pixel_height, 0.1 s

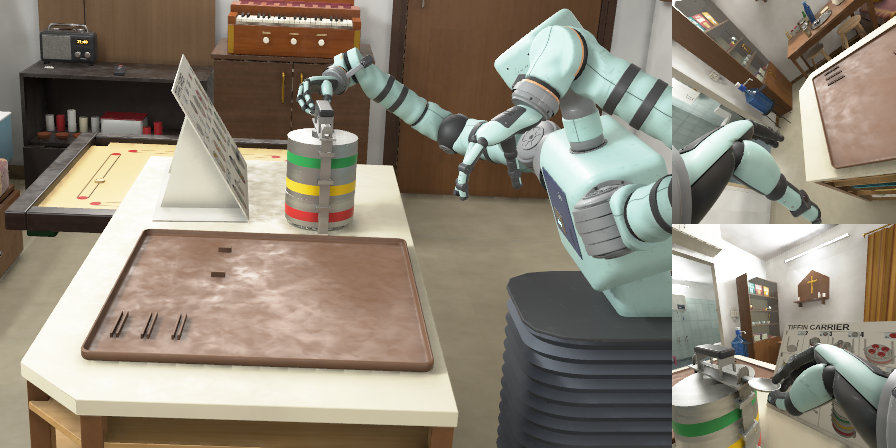R -21 440 2017, 6 56 -82, -92 -29 -26, 8, tips 13 29 104, 20 50 105, 5 50 105. L 227 372 1266, 0 100 0, 86 0 52, 81, tips 13 10 103, 18 -89 104, 3 -90 105. Base. Camera 640, 2 33 95, 100 -5 0

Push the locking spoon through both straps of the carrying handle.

R316109200501500500499t500501500i500500501m500500500 L488185268 B500500500
